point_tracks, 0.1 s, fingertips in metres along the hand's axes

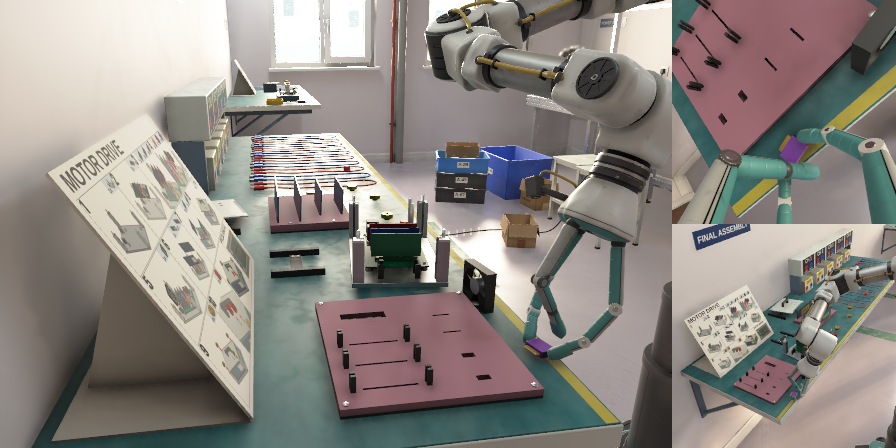R 243 140 640, -39 91 12, 83 29 48, 40, tips 0 33 176, 20 12 200, -19 12 200. Base. Camera 361, -1 -95 -32
0: (580.2, 248.9, 0.625)
1: (519.3, 334.0, 0.625)
2: (551.3, 343.4, 0.654)
3 thumb: (0.000, 0.033, 0.176)
4 index: (0.020, 0.012, 0.200)
5 middle: (-0.019, 0.012, 0.200)
base: (0.000, 0.000, 0.000)

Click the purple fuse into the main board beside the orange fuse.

0: (576.2, 228.6, 0.621)
1: (516.9, 315.4, 0.622)
2: (550.8, 326.2, 0.645)
4 index: (0.016, 0.011, 0.200)
5 middle: (-0.016, 0.012, 0.200)
